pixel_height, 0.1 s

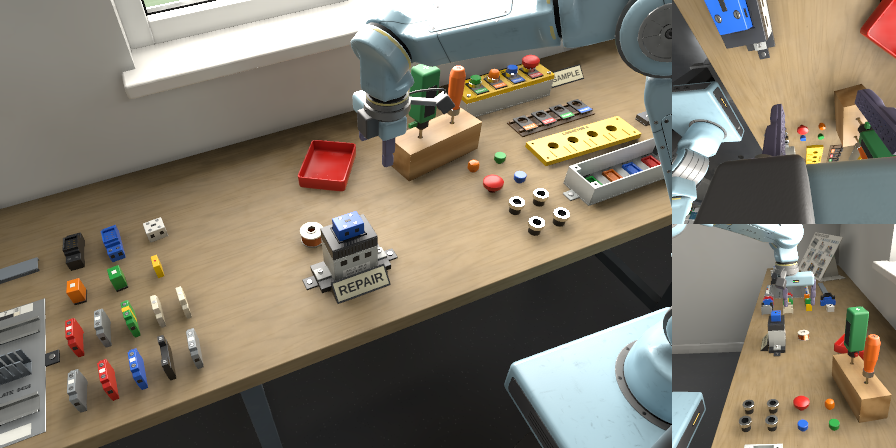R 50 535 672, 0 100 0, -43 0 90, 71. Base. Camera 727, -4 71 70, 100 6 0

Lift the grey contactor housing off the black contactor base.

R372184173500502500500 B500500500
